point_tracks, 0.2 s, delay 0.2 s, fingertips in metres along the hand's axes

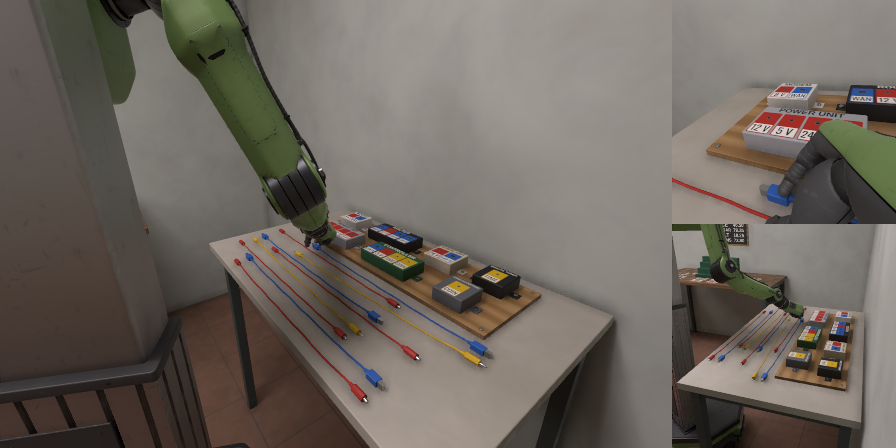R -76 59 1025, -43 56 71, 73 -25 63, 12, tips 15 28 124, 15 66 126, 6 44 74, -10 40 66. Base. Camera 1258, -2 -93 -36
0: (326.7, 220.3, 0.939)
1: (307.8, 242.5, 1.015)
2: (315.4, 239.7, 1.035)
3 thumb: (0.015, 0.028, 0.124)
4 index: (0.015, 0.066, 0.126)
5 middle: (0.006, 0.044, 0.074)
6 ring: (-0.010, 0.040, 0.066)
base: (0.000, 0.000, 0.000)

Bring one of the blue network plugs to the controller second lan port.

0: (328.4, 220.2, 0.947)
1: (309.6, 242.2, 1.023)
2: (317.4, 239.3, 1.043)
3 thumb: (0.015, 0.027, 0.124)
5 middle: (0.006, 0.043, 0.074)
